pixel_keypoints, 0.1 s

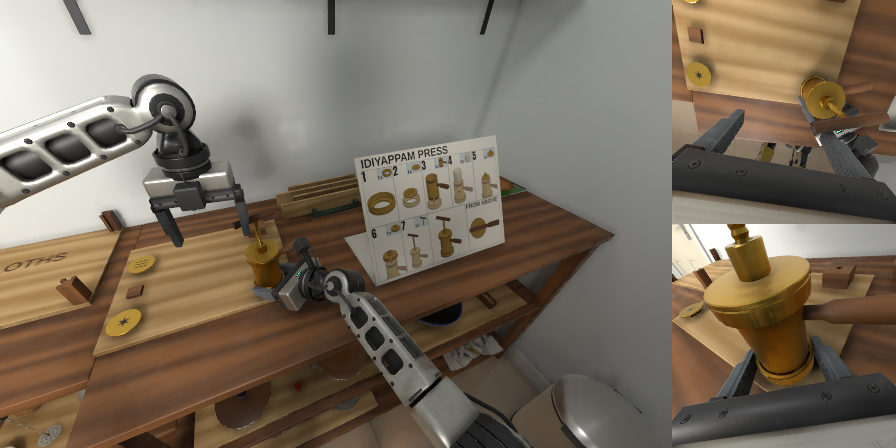R -152 128 578, -80 7 59, 47 -53 70, 69. L -217 16 437, -1 79 61, 96 -16 23, 100. Base. Camera 480, 0 -80 -61

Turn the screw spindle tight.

R472586500423599506445564494 L346411537403495531335512530 B500500500
